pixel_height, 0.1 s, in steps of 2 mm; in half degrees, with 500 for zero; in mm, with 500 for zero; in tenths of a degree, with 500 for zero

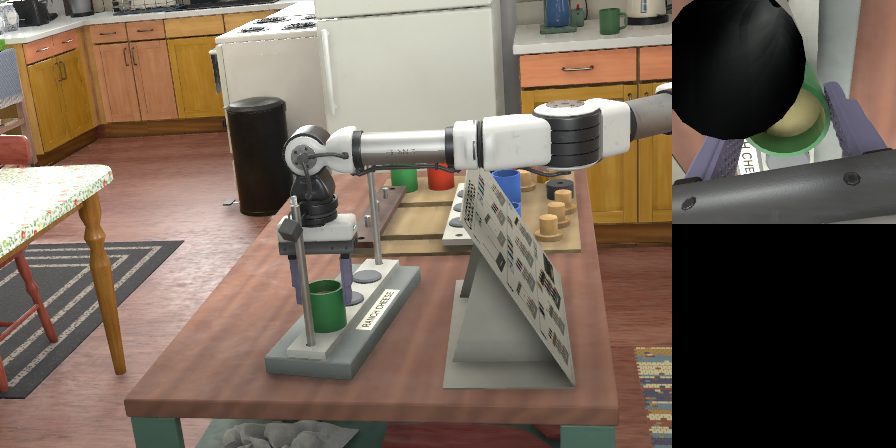R -74 550 1326, -1 100 0, -98 -1 18, 61. Base. Camera 1501, -3 31 95, 99 10 0

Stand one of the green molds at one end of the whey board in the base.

R323295474500500500518
